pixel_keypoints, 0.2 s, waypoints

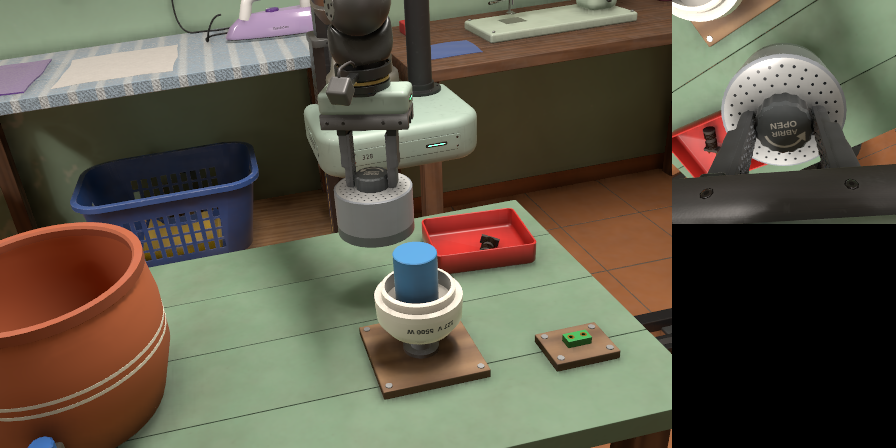R 47 -62 887, 10 88 47, -96 -3 26, 45. Camera 551, -10 -88 -47

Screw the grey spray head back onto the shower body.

R534260432560401442523404431
